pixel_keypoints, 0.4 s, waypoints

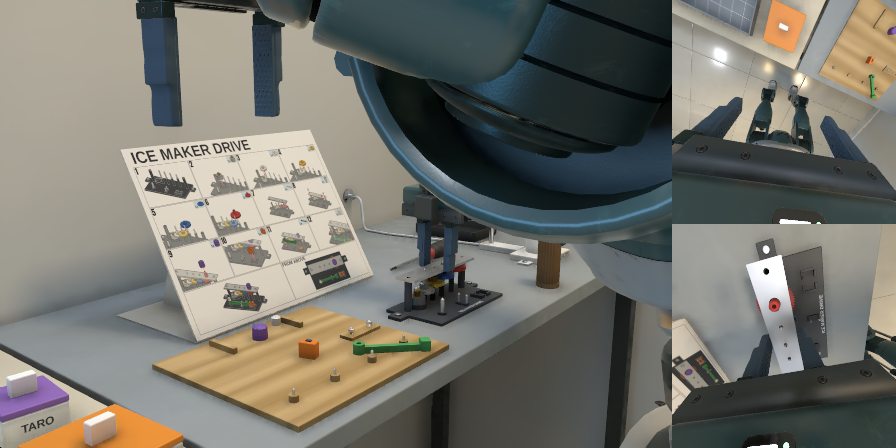R 165 61 1166, 0 98 21, 76 14 -63, 35. L -89 -92 557, 1 98 21, 51 -19 84, 110. Base. Camera 1226, -1 -98 -21

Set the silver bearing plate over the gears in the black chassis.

R601447501581550505618560496 L379109501 B500500500
